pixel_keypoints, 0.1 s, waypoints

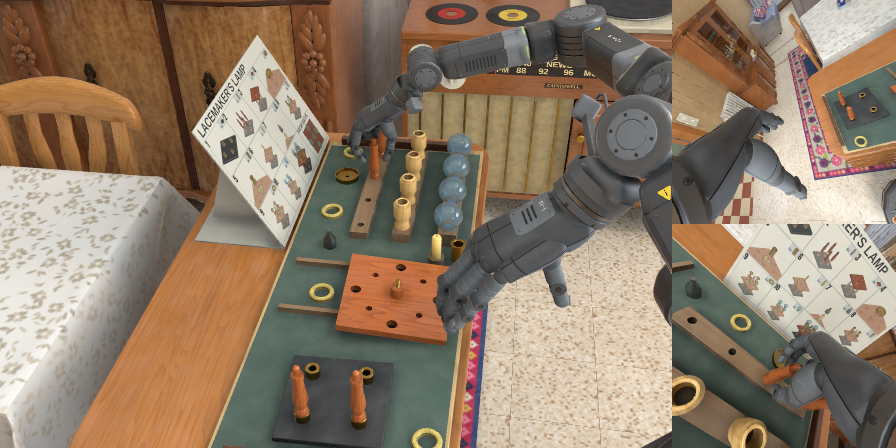R 82 -145 1665, 6 79 61, -99 0 10, 33, tips 15 23 124, 24 70 125, 6 71 126, -10 40 66, -21 39 60. L 173 79 798, 6 79 61, 100 -7 0, 96, tips 15 12 123, 21 -106 124, 4 -106 125, -13 -107 122, -28 -104 102. Base. Camera 994, -6 -79 -61

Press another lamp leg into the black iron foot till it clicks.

R535324500547397500526397500t500502500i500498500m500497499r500500500l500500500 L676474500722607500610619500 B500500500
